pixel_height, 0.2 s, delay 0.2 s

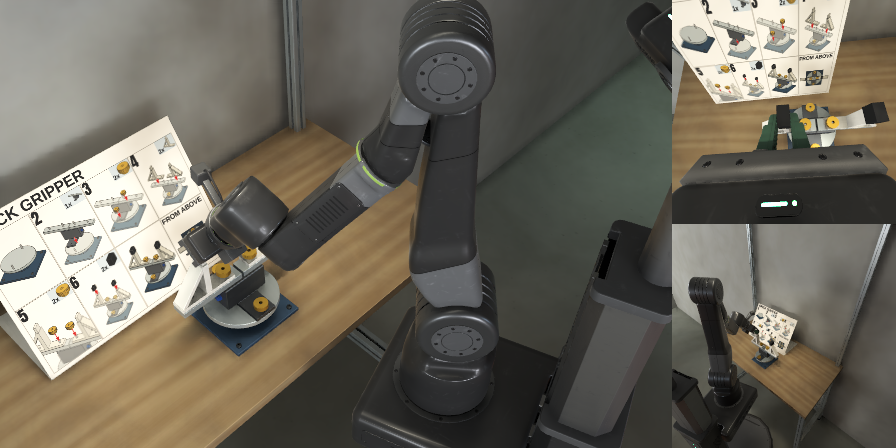R -215 892 834, -45 78 43, 69 0 72, 17. Base. Camera 1131, 0 71 70, 100 0 0

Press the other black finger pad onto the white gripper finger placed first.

R200247236500501501483 B500500500
